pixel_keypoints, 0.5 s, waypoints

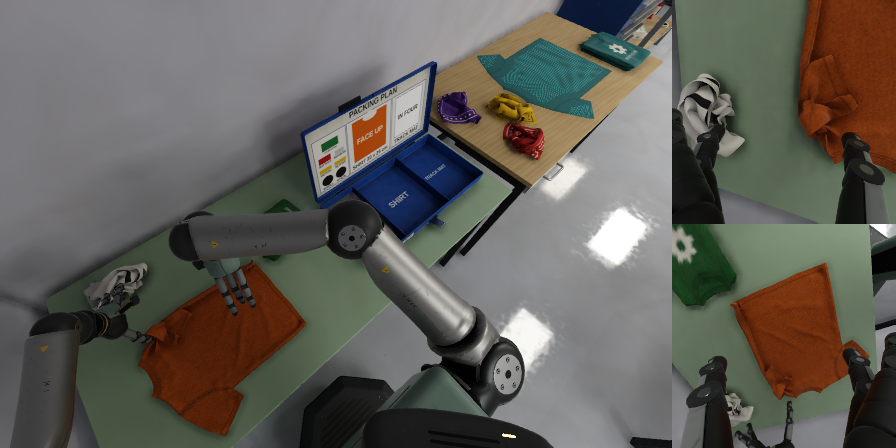R -274 135 805, -1 53 85, 44 77 -47, 126, tips 0 -75 146, 23 102 129, 0 74 147, -23 102 130. L -598 280 895, -6 20 98, 62 78 -13, 126, tips 0 76 145, 23 -103 129, 0 -74 146, -23 -102 130. Base. Camera 1053, 3 -52 -85

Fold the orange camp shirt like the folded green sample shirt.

R388542558394543541407596566t500516500i500500500m500483500r500501500 L275647503309673496299616506t500484500i500500500m500518500r500500500 B500500500
